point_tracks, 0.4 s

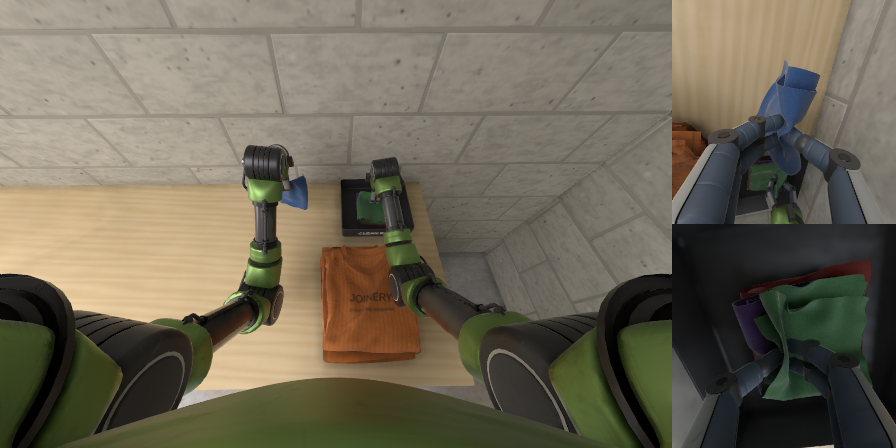R 155 -107 918, 0 53 85, -5 85 -53, 1, tips 0 -9 144, 12 9 146, -12 9 146. L -160 -134 725, 0 29 96, -7 -95 29, 0, tips 0 6 143, 12 -9 145, -12 -9 145. Base. Head 0 58. Camera 771, 0 -53 -85
0: (377.4, 176.2, 0.816)
1: (372.7, 194.9, 0.923)
2: (372.9, 198.9, 0.912)
3: (0.000, -0.009, 0.144)
4: (0.012, 0.009, 0.146)
5: (-0.012, 0.009, 0.146)
10: (276.4, 160.8, 0.610)
11: (285.7, 178.7, 0.727)
12: (285.7, 184.3, 0.722)
13: (0.000, 0.006, 0.143)
14: (0.012, -0.009, 0.145)
15: (-0.012, -0.009, 0.145)
base: (0.000, 0.000, 0.000)
head: (0.000, 1.011)

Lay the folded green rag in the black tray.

0: (377.3, 174.6, 0.818)
1: (372.5, 191.5, 0.931)
2: (372.9, 199.6, 0.908)
3: (0.000, -0.020, 0.145)
4: (0.012, 0.019, 0.147)
5: (-0.012, 0.019, 0.146)
10: (276.4, 160.8, 0.610)
11: (285.7, 178.7, 0.728)
12: (285.7, 184.2, 0.722)
13: (0.000, -0.007, 0.137)
14: (0.012, 0.002, 0.140)
15: (-0.012, 0.003, 0.140)
